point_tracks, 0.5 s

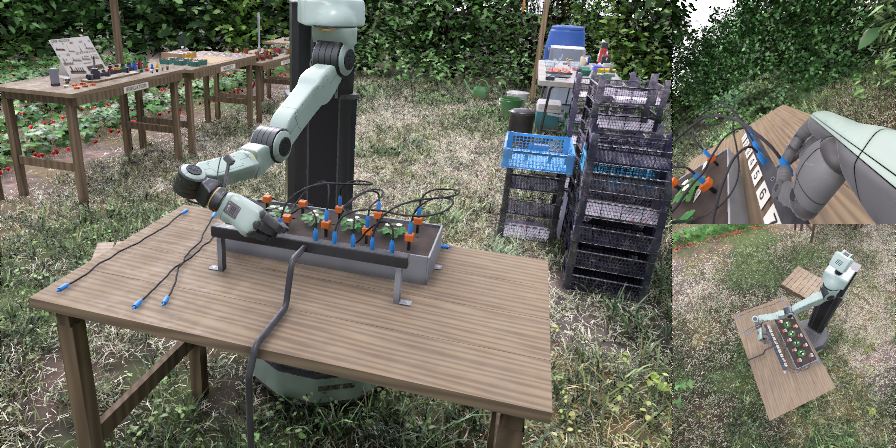R -133 10 1494, 74 37 56, 43 37 -82, 0, tips 22 43 127, 25 67 130, 8 54 76, -14 51 67. Base. Camera 1507, 3 -93 -38
0: (243.6, 208.5, 1.427)
1: (281.2, 225.3, 1.502)
2: (284.0, 228.3, 1.486)
3: (0.022, 0.043, 0.127)
4: (0.025, 0.067, 0.130)
5: (0.008, 0.054, 0.076)
6: (-0.014, 0.051, 0.067)
base: (0.000, 0.000, 0.000)

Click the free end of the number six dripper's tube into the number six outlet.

0: (250.9, 209.7, 1.434)
1: (288.7, 224.6, 1.510)
2: (291.6, 227.7, 1.493)
3: (0.027, 0.065, 0.115)
4: (0.030, 0.045, 0.115)
6: (-0.014, 0.052, 0.067)
